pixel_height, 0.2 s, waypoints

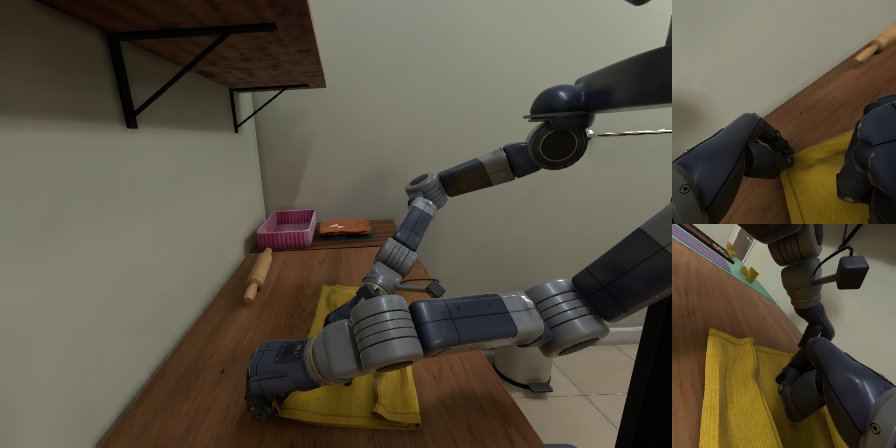R -1 382 427, -26 91 -33, -57 -42 -71, 0, tips 21 44 80, 17 48 125, 6 44 74, -10 40 67, -23 39 59. L -111 367 384, -26 94 24, 93 31 -21, 0, tips 15 -40 125, 21 -52 126, 6 -51 126, -12 -47 122, -28 -49 109. Base. Camera 394, -1 27 96, 100 5 0

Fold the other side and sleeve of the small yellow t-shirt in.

R347376012500500500500t500500500i500500500m501500501r500500501l500500500 L275391030500500502500t505458476i498523489m499514492r500499500l500500500 B500500500
